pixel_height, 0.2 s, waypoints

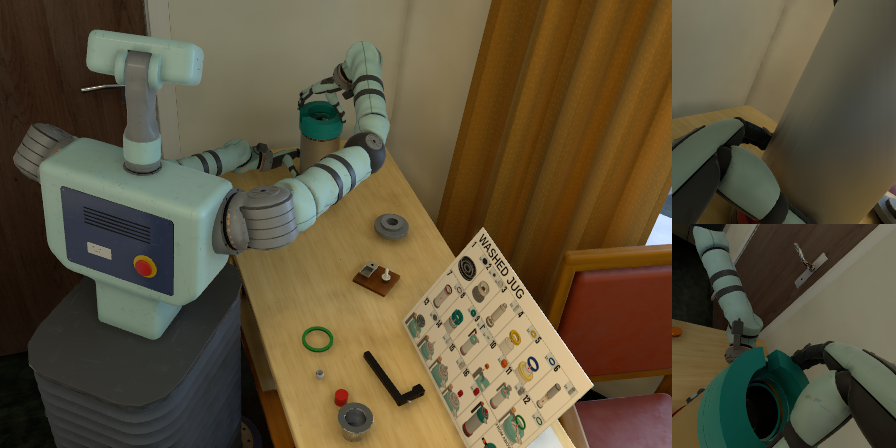R 38 1027 1559, 1 100 0, -90 1 44, 81, tips 14 -22 98, 18 96 99, 5 96 102. L 24 1215 1568, 85 31 -43, -45 0 -89, 81, tips 13 13 102, 17 -91 104, 3 -89 105. Base. Camera 1290, 5 67 74, 100 -7 0

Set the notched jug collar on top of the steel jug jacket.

R320112266501499501500t493509503i500485505m499490502 L312170076499501501496t498491502i500511503m500503501 B500500501
